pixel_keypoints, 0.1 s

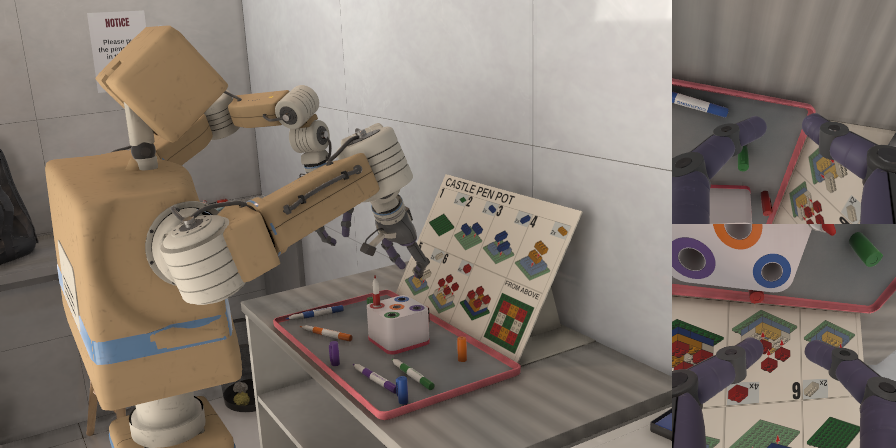R 146 86 1482, 30 70 64, -65 -34 68, 29, tips 0 -23 146, 0 23 147. L 5 25 1667, 26 90 36, 67 -44 60, 25, tips 0 21 146, 0 -20 146. Base. Camera 1439, -7 -96 -27

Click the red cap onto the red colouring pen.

R558523508589583507572577504t500500500i500500500 L487442500t500500500i500500500 B500500500
